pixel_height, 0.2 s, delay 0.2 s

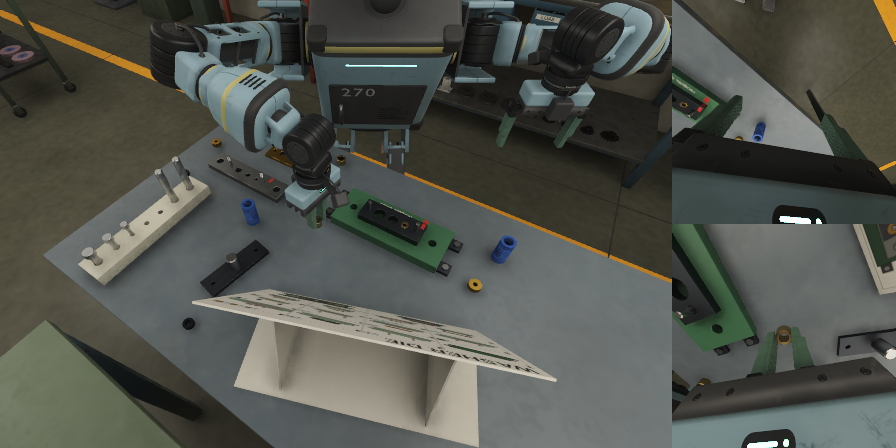R -52 572 457, -1 100 0, -63 -1 -78, 20. L 399 459 570, 0 100 -1, 100 0 -5, 110. Base. Camera 650, -1 79 61, 100 2 0

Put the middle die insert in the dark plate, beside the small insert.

R359209090500502499480 L530139192500500500500 B500500500
